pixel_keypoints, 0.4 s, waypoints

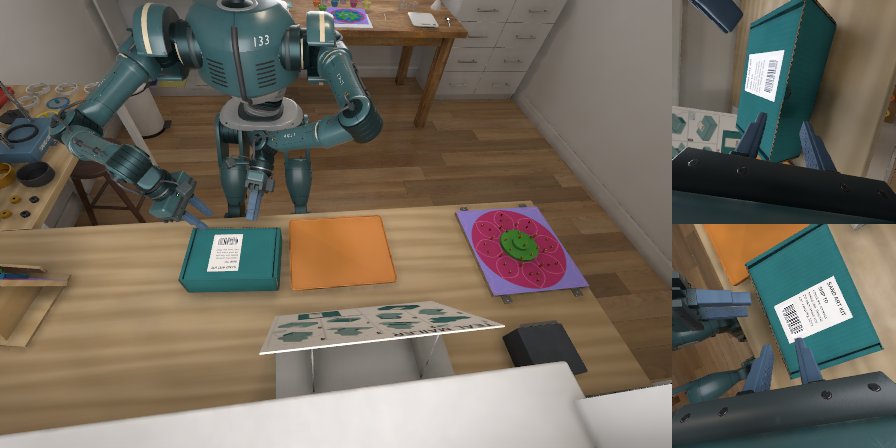R -333 -14 757, 36 50 78, -13 86 -49, 29. L -238 -23 851, -18 98 -1, -8 -1 100, 44. Base. Camera 774, 6 -59 -80

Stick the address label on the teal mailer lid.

R280427463332452478320493457 L437415435432474481428484464 B500500500
